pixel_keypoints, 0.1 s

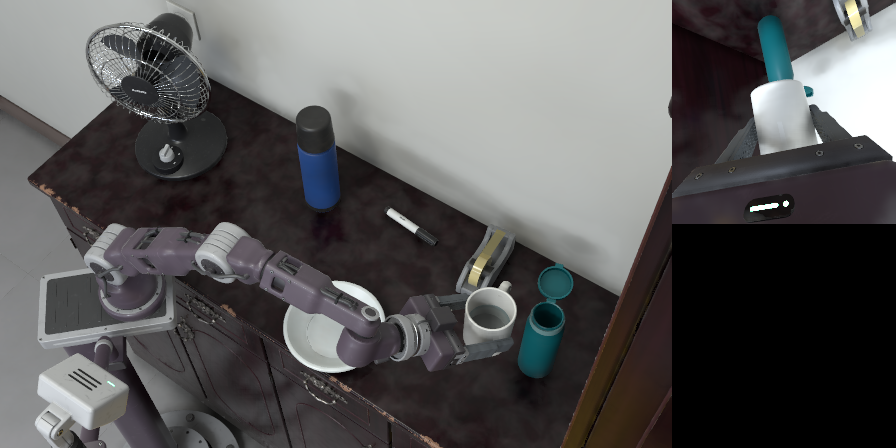R 250 159 1452, 86 -7 51, -39 -75 54, 78. Camera 1556, -6 -57 -82

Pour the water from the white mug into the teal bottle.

R616665510687708499674636497
